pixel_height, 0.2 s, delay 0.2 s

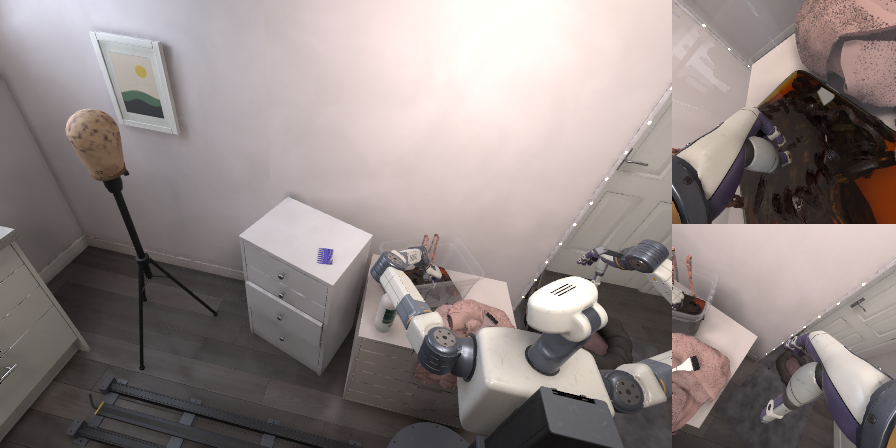R 914 800 765, 0 100 0, 20 0 98, 96, tips 15 -12 123, 21 106 124, 4 106 125, -13 107 122, -28 104 102. L 548 1231 1036, -2 100 0, -99 -2 -10, 0, tips 15 -36 125, 17 -52 126, 7 -45 63, -10 -43 56, -22 -42 51. Base. Camera 1257, 6 65 76, 100 -9 0

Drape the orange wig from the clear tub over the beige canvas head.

R586273457 L429280059500500500501t504468485i507530484m500500501r500500500l501500500
